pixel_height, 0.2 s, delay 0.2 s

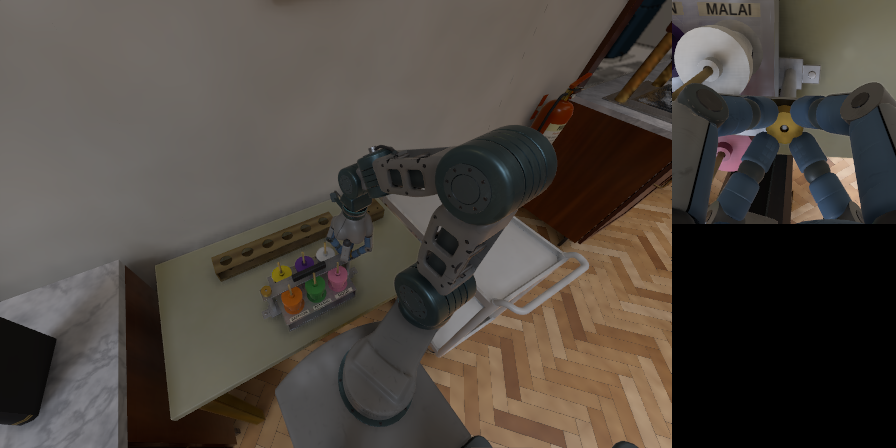R 35 619 431, -6 100 -3, 96 5 -27, 20, tips 0 -19 157, 20 0 157, 0 19 157, -19 0 157. Base. Camera 754, 0 76 65, 100 0 0

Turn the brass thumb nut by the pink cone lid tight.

R347251133499514499485t500516492i475499486m500473484r526499484 B500500500
